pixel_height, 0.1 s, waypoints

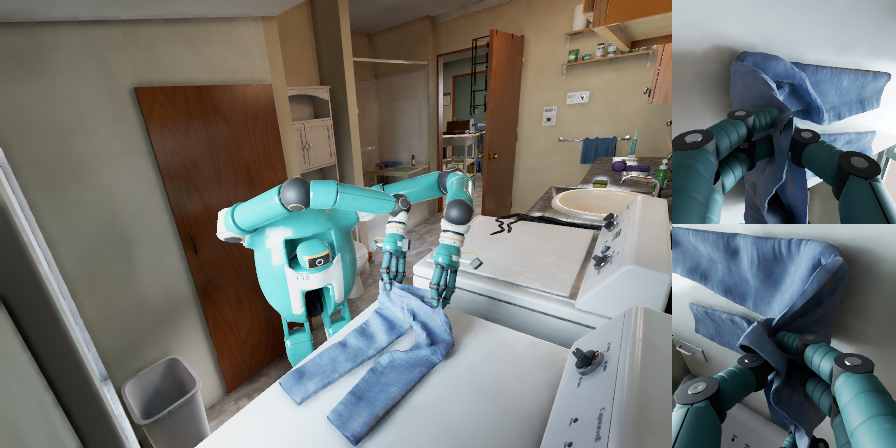R 102 470 755, -22 83 -51, 58 53 62, 0, tips 0 -10 146, 12 1 147, -12 3 148. L 203 474 667, -36 85 -38, -60 -52 -61, 0, tips 0 2 145, 12 -11 146, -12 -10 146. Base. Camera 598, -4 34 94, 99 11 0

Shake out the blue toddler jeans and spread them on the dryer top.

R395288109503501498500t500527484i500479488m500477487 L440303105504500497500t500475484i500519491m500518491 B500500500
